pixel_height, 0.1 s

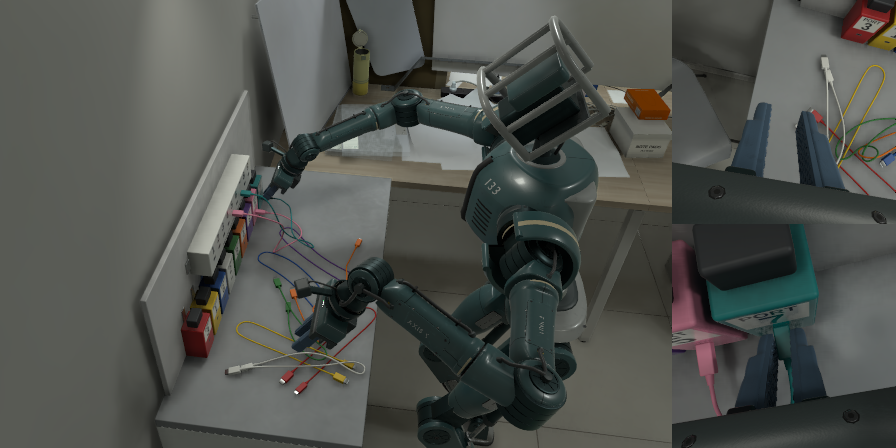R -179 1131 1439, -55 83 7, 14 0 99, 12. L -48 913 739, -57 82 7, 13 0 99, 22. Base. Camera 1175, 1 65 76, 100 -2 0

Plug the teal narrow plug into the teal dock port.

R266193045500500504488 L299338261500500500500 B501500500
